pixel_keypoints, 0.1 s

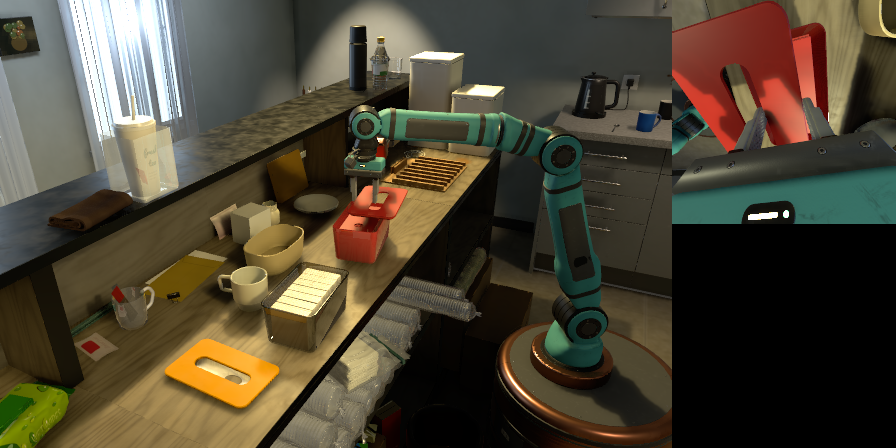R 84 -78 1561, 2 90 43, -95 -11 28, 51. Base. Camera 774, -2 -90 -43

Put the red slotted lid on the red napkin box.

R514408522525466523506463521 B500500500
